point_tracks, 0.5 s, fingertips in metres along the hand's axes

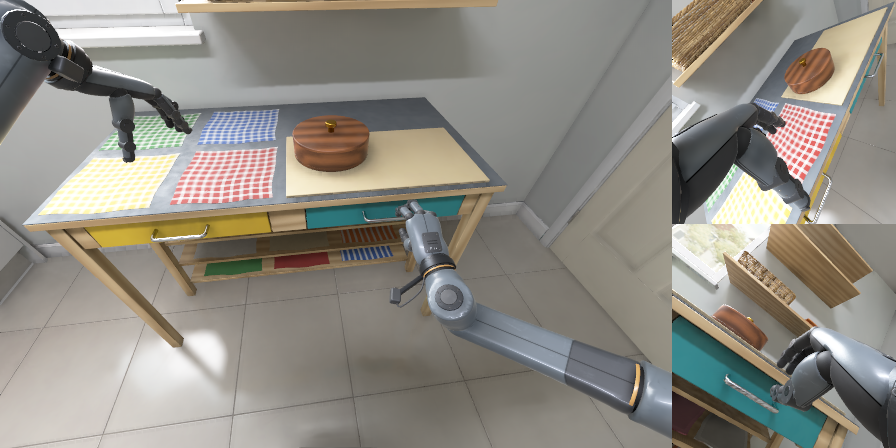R 156 -2 634, -10 -20 97, -7 -98 -21, 27, tips 17 25 123, 26 69 124, 6 69 125, -13 40 66. L -332 -157 507, 0 71 71, -42 65 -64, 96, tips 17 13 122, 29 -106 123, 6 -107 125, -18 -107 121. Base. Head 0 45. Camera 1220, 0 -71 -71
0: (423.9, 234.8, 0.517)
1: (402.5, 232.0, 0.639)
2: (402.2, 212.0, 0.629)
3 thumb: (0.017, 0.025, 0.123)
4 index: (0.026, 0.069, 0.124)
5 middle: (0.006, 0.069, 0.125)
6 ring: (-0.013, 0.040, 0.066)
10: (119.6, 66.6, 0.422)
11: (127.8, 153.6, 0.470)
12: (180.3, 125.5, 0.544)
13 thumb: (0.017, 0.013, 0.122)
14 index: (0.029, -0.106, 0.123)
15 middle: (0.006, -0.107, 0.125)
16 ring: (-0.018, -0.107, 0.121)
base: (0.000, 0.000, 0.000)
head: (-0.002, 0.785)

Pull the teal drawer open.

0: (412.3, 244.8, 0.581)
1: (394.3, 234.9, 0.702)
2: (394.6, 216.3, 0.685)
3 thumb: (0.017, 0.023, 0.124)
4 index: (0.025, 0.070, 0.124)
5 middle: (0.006, 0.070, 0.125)
6 ring: (-0.013, 0.040, 0.067)
10: (119.7, 66.8, 0.422)
11: (127.9, 153.6, 0.470)
12: (180.4, 125.6, 0.545)
head: (0.000, 0.785)
